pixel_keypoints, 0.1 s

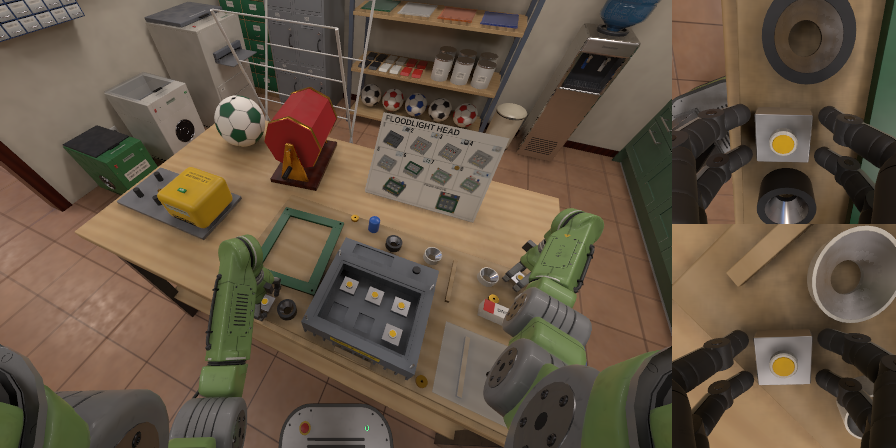R 560 165 832, 1 62 78, -87 39 -30, 52, tips 19 -34 146, 18 34 146, -18 34 146, -18 -34 146. L -206 223 786, 0 62 78, 37 -73 58, 52, tips 18 34 147, 18 -34 147, -18 -34 146, -18 34 146. Base. Head 0 52. Camera 785, 0 -62 -79

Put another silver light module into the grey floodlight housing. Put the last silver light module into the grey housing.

R704548500688572498674586501t500502500i500498500m500498500r500502500 L419586499433600496423629502t500497500i500503500m500502500r500498500 B500500500
